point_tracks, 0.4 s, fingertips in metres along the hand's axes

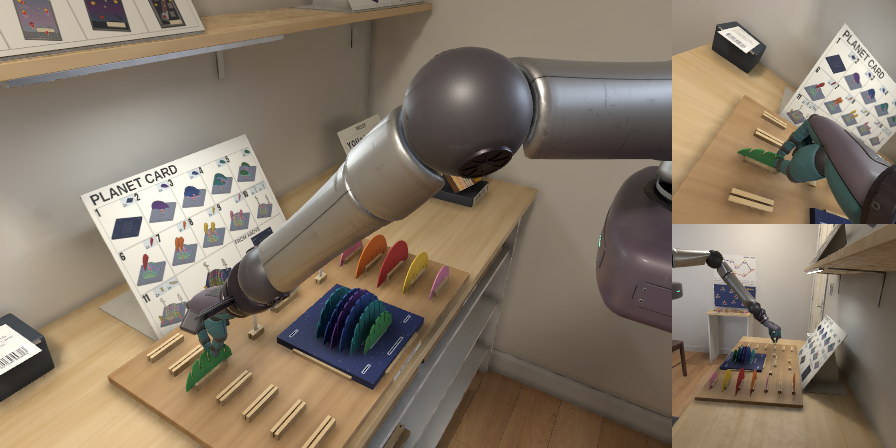R -204 199 793, -9 84 53, -76 -40 51, 0, tips 15 38 125, 17 53 126, 7 44 74, -10 40 66, -21 39 60. Base. Camera 632, 1 -88 -48
0: (206.4, 288.4, 0.730)
1: (213.8, 348.7, 0.788)
2: (206.1, 342.2, 0.798)
3 thumb: (0.015, 0.038, 0.125)
4 index: (0.017, 0.053, 0.126)
5 middle: (0.007, 0.044, 0.074)
6 ring: (-0.010, 0.040, 0.066)
7 little: (-0.021, 0.039, 0.060)
base: (0.000, 0.000, 0.000)

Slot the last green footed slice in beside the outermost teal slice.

0: (205.8, 282.7, 0.726)
1: (213.4, 343.8, 0.784)
2: (205.6, 337.2, 0.794)
3 thumb: (0.016, 0.045, 0.122)
4 index: (0.018, 0.045, 0.123)
5 middle: (0.007, 0.044, 0.068)
6 ring: (-0.010, 0.040, 0.061)
7 little: (-0.021, 0.041, 0.055)
